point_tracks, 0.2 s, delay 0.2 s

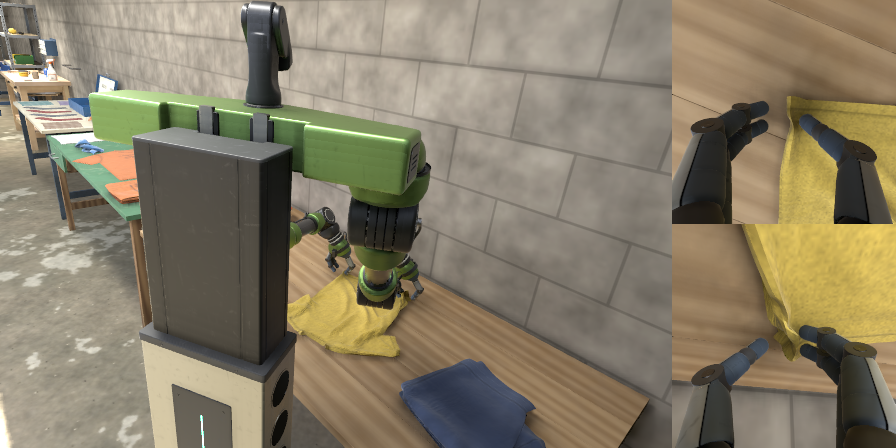R 252 250 1537, 12 80 59, -84 -24 50, 34, tips 0 -26 145, 12 25 147, -12 25 146. L 19 175 1674, 5 76 65, 84 32 -44, 34, tips 0 26 145, 12 -25 146, -12 -25 147. Base. Camera 850, 7 -92 -39
0: (404.8, 268.3, 1.466)
1: (412.7, 295.5, 1.523)
2: (398.9, 290.7, 1.550)
3: (0.000, -0.026, 0.145)
4: (0.012, 0.025, 0.147)
5: (-0.012, 0.025, 0.146)
10: (338.7, 245.8, 1.595)
11: (345.9, 270.7, 1.662)
12: (334.2, 265.6, 1.686)
13: (0.000, 0.026, 0.145)
14: (0.012, -0.025, 0.146)
15: (-0.012, -0.025, 0.147)
base: (0.000, 0.000, 0.000)

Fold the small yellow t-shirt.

0: (410.8, 260.0, 1.443)
1: (417.0, 287.4, 1.505)
2: (402.3, 283.0, 1.526)
4: (0.012, 0.025, 0.146)
5: (-0.012, 0.026, 0.146)
10: (337.1, 236.7, 1.578)
11: (344.6, 262.1, 1.646)
12: (332.4, 257.2, 1.668)
